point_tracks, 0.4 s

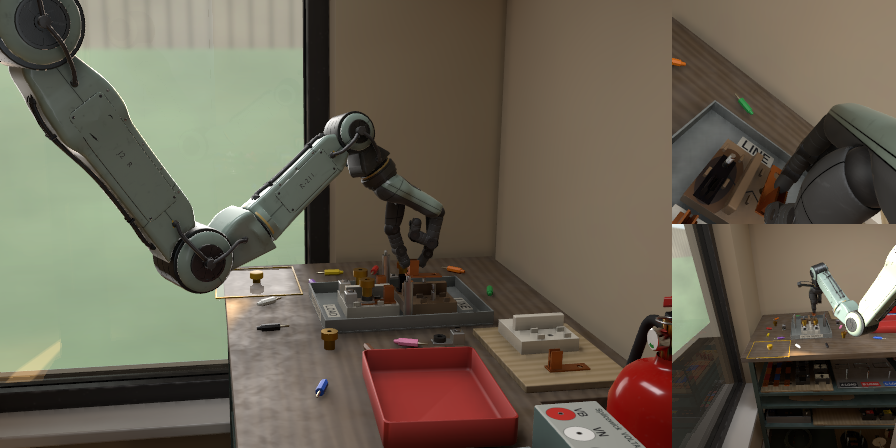R 140 63 1479, 0 97 22, 99 -3 16, 3, tips 19 41 148, 21 72 149, 8 54 76, -13 52 68. Base. Camera 500, 0 -97 -22
0: (414.1, 192.3, 1.452)
1: (406.5, 257.9, 1.477)
2: (418.7, 257.4, 1.481)
3: (0.019, 0.041, 0.148)
4: (0.021, 0.072, 0.149)
5: (0.008, 0.054, 0.076)
6: (-0.013, 0.052, 0.068)
base: (0.000, 0.000, 0.000)

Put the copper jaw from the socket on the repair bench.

0: (417.5, 188.5, 1.517)
1: (410.8, 251.4, 1.542)
2: (421.1, 251.0, 1.545)
3: (0.021, 0.050, 0.145)
4: (0.023, 0.062, 0.146)
5: (0.008, 0.053, 0.077)
base: (0.000, 0.000, 0.001)
